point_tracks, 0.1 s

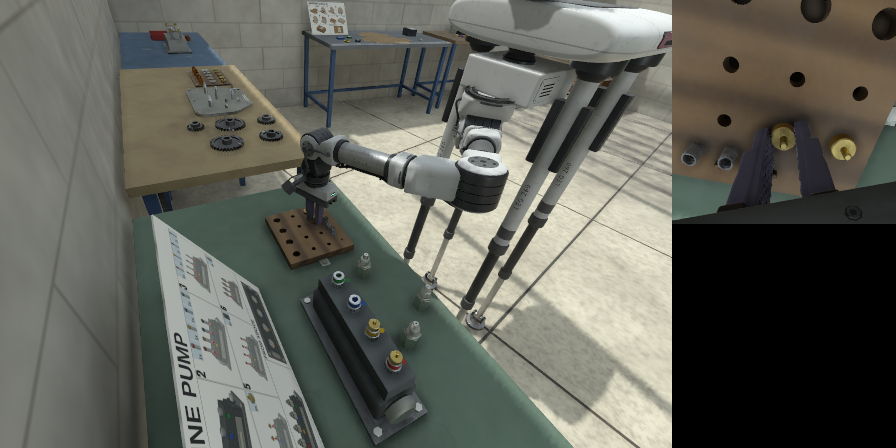R -61 -17 888, -8 77 63, -80 -43 42, 19. Base. Camera 596, 8 -77 -64
0: (314.9, 180.6, 0.812)
1: (318.5, 220.0, 0.880)
2: (307.9, 214.2, 0.896)
base: (0.000, 0.000, 0.000)

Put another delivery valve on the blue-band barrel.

0: (315.3, 176.1, 0.795)
1: (317.8, 215.8, 0.865)
2: (309.7, 211.6, 0.877)
